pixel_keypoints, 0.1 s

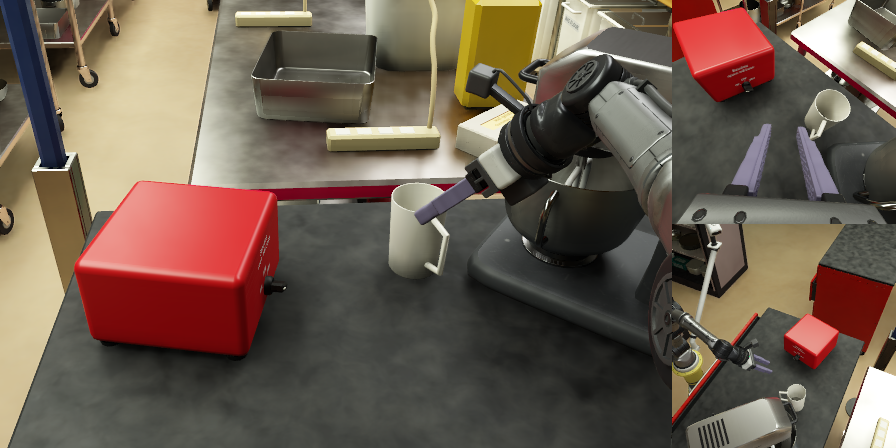R 118 -21 757, -49 37 79, 67 -41 61, 34. Camera 604, 2 -83 -56

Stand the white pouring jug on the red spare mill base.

R657403547578472554609450546
